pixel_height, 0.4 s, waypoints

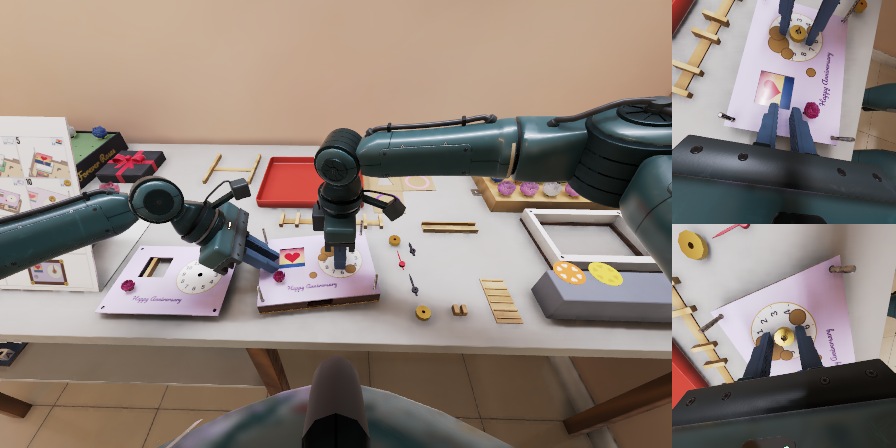R 8 415 348, 0 100 1, -3 1 -100, 30. L -119 414 332, 64 77 8, 12 1 -99, 16. Base. Head 0 44. Camera 458, 0 69 72, 100 0 0

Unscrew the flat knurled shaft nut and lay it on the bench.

R339254043501603501500 L270262039500500501500 B500500500
